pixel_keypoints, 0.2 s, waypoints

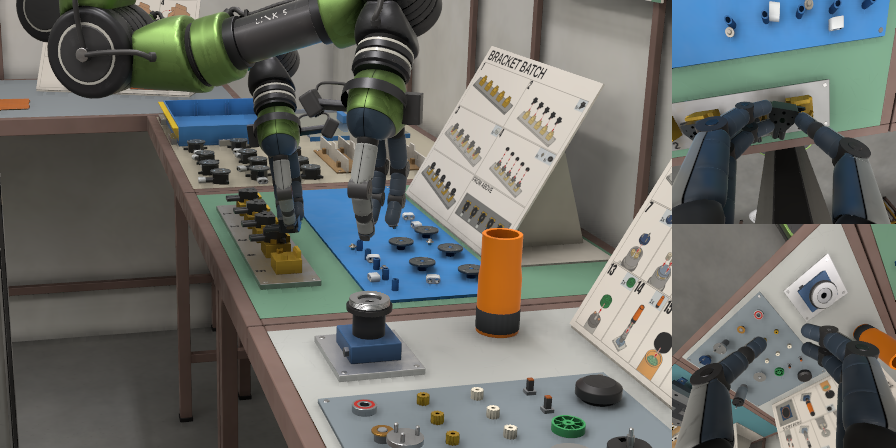R 40 -7 1163, -2 96 28, 32 -26 91, 38, tips 0 -28 145, 12 27 147, -12 27 147. L -65 -14 1580, 13 96 24, 1 24 -97, 23, tips 0 21 145, 12 -21 147, -12 -17 146. Base. Camera 1311, 2 -96 -28

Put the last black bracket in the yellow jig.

R541318500528500498546478501t500500500i500500500m500500500 L447377482452507490447498481t500489496i500513496m500507497 B500499500
